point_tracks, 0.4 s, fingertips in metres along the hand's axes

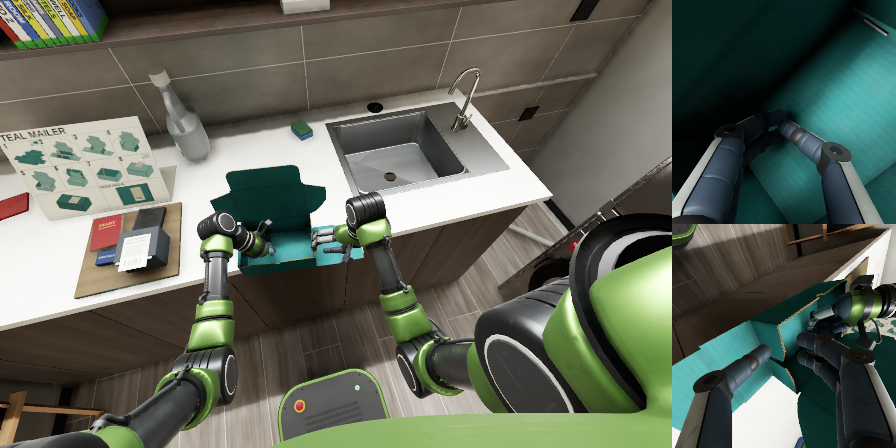R -42 69 832, -71 33 62, -70 -41 -59, 28, tips 0 -23 146, 12 22 146, -12 22 147. L -228 67 932, 9 6 99, 76 64 -11, 0, tips 0 2 145, 12 -6 146, -12 -6 144. Base. Camera 1742, 0 -55 -83
0: (351.2, 234.1, 0.757)
1: (326.7, 249.2, 0.846)
2: (314.9, 243.4, 0.818)
3 thumb: (0.000, -0.023, 0.146)
4 index: (0.012, 0.022, 0.146)
5 middle: (-0.012, 0.022, 0.147)
10: (252.5, 243.8, 0.813)
11: (268.7, 245.1, 0.931)
12: (264.2, 241.2, 0.933)
13 thumb: (0.000, 0.002, 0.145)
14 index: (0.012, -0.006, 0.146)
15 middle: (-0.012, -0.006, 0.144)
base: (0.000, 0.000, 0.000)

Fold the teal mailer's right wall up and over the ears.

0: (373.4, 275.7, 0.814)
1: (337.5, 281.5, 0.872)
2: (334.1, 268.2, 0.856)
4 index: (0.012, 0.023, 0.147)
5 middle: (-0.012, 0.023, 0.148)
10: (253.3, 245.9, 0.821)
11: (269.5, 247.4, 0.939)
12: (265.0, 243.4, 0.941)
13 thumb: (0.000, 0.002, 0.144)
14 index: (0.012, -0.005, 0.145)
15 middle: (-0.012, -0.005, 0.146)
